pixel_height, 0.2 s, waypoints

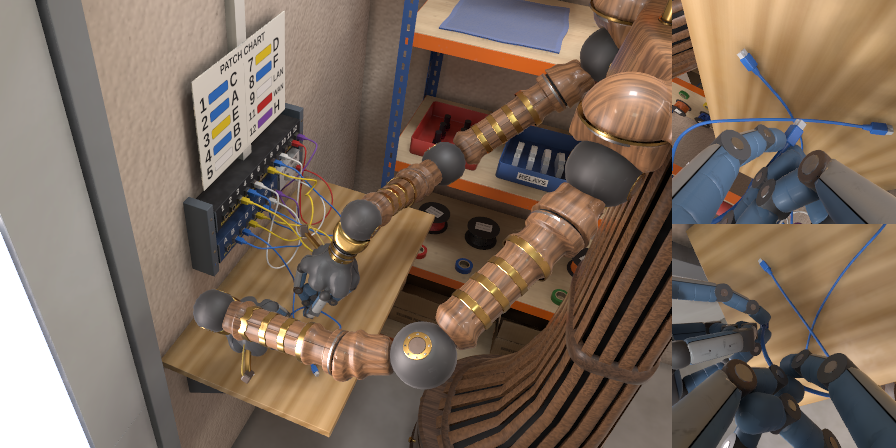R -5 1064 916, -34 94 -1, 94 34 -8, 0, tips 0 11 159, 9 0 178, 0 -25 113, -9 0 178. L -74 1147 899, 39 81 44, -62 58 -53, 0, tips 0 -33 116, 11 0 180, 0 8 148, -12 0 180. Base. Camera 1254, 3 66 75, 100 -5 0

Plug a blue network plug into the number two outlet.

R308307190t500501499i499500499m500499500r501500499 L277335107500500500500t500499503i484499491m500509491r515500491 B500500500
